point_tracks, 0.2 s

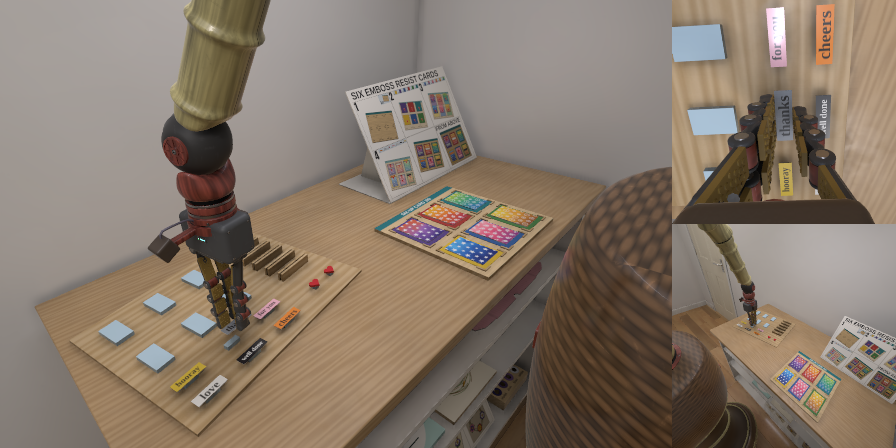R -156 140 644, 4 87 49, 83 25 -51, 16. Base. Camera 489, -5 -87 -49
0: (220.1, 248.3, 0.585)
1: (225.9, 309.4, 0.653)
2: (242.2, 317.7, 0.635)
base: (0.000, 0.000, 0.000)

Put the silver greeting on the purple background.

0: (249.5, 226.5, 0.601)
1: (253.3, 288.5, 0.668)
2: (267.8, 295.4, 0.652)
